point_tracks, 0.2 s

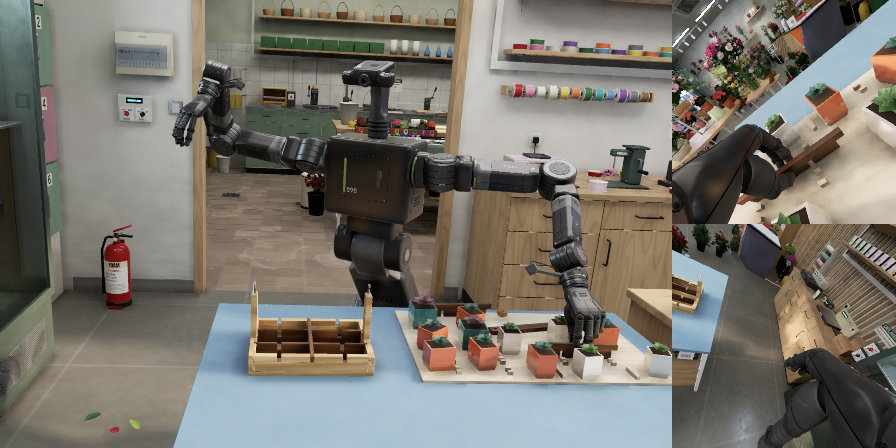R -411 -250 1823, -5 97 25, -47 20 -86, 96, tips 15 -12 123, 21 106 124, 4 106 125, -13 107 122, -28 104 102. L 569 289 1441, -4 100 8, -8 -8 99, 4, tips 15 -37 125, 24 -56 126, 7 -56 126, -10 -40 62, -21 -39 55. Base. Camera 657, 5 -97 -26
0: (197.5, 98.8, 1.792)
1: (210.1, 138.0, 1.873)
2: (184.5, 141.2, 1.773)
3: (0.015, -0.012, 0.123)
4: (0.021, 0.106, 0.124)
5: (0.004, 0.106, 0.125)
6: (-0.013, 0.107, 0.122)
7: (-0.028, 0.104, 0.102)
10: (579.2, 295.2, 1.431)
11: (573.1, 343.7, 1.453)
12: (577.9, 346.7, 1.429)
13: (0.015, -0.037, 0.125)
14: (0.024, -0.056, 0.126)
15: (0.007, -0.056, 0.126)
16: (-0.010, -0.040, 0.062)
17: (-0.021, -0.039, 0.055)
base: (0.000, 0.000, 0.000)

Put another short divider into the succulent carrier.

0: (197.5, 98.8, 1.792)
1: (210.2, 138.0, 1.873)
2: (184.6, 141.2, 1.773)
10: (580.6, 286.3, 1.426)
11: (574.9, 335.4, 1.445)
12: (578.9, 337.7, 1.426)
13: (0.016, -0.044, 0.122)
14: (0.024, -0.053, 0.125)
15: (0.006, -0.053, 0.125)
16: (-0.010, -0.041, 0.060)
17: (-0.021, -0.040, 0.055)
